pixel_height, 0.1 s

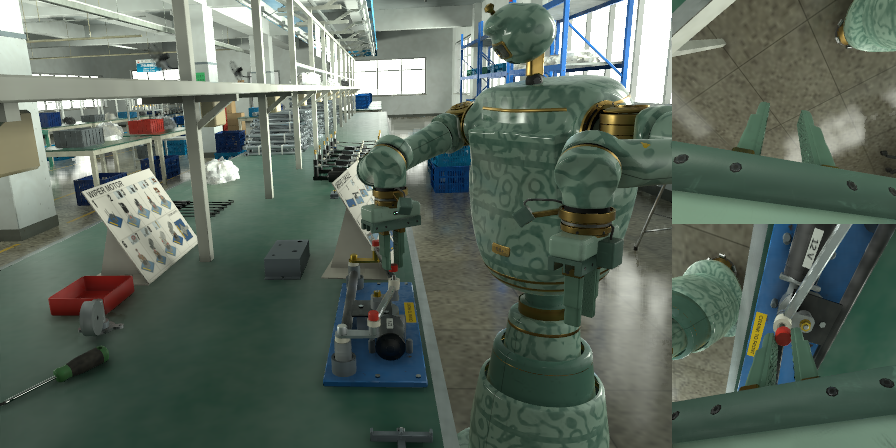R 100 342 1016, 2 100 0, -90 1 -43, 17. L 333 319 696, 1 100 0, 76 -1 65, 33. Base. Camera 500, -1 25 97, 100 4 0

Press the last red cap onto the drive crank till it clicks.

R391261158500500500483 L579312181 B500500500
